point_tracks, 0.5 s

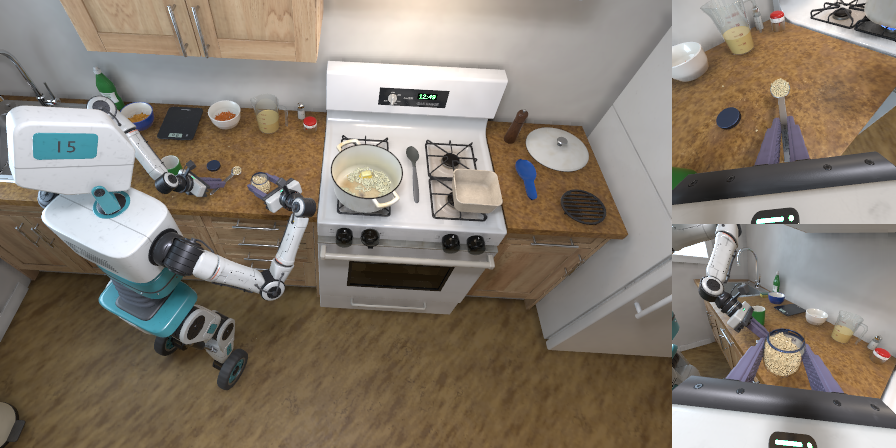R -274 -149 1401, -67 -37 64, 71 -58 40, 65. L -474 -168 1601, 46 -10 88, 76 55 -34, 13. Base. Camera 2216, 2 -56 -83
0: (277.9, 192.2, 1.325)
1: (249.1, 187.8, 1.384)
2: (267.8, 175.1, 1.419)
10: (196.4, 182.1, 1.495)
11: (221.8, 184.0, 1.595)
12: (216.5, 179.9, 1.606)
base: (0.000, 0.000, 0.000)

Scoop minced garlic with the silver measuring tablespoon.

0: (277.8, 192.1, 1.324)
1: (250.1, 186.9, 1.386)
2: (266.6, 175.6, 1.416)
10: (199.2, 188.6, 1.527)
11: (225.7, 191.4, 1.623)
12: (216.8, 184.6, 1.642)
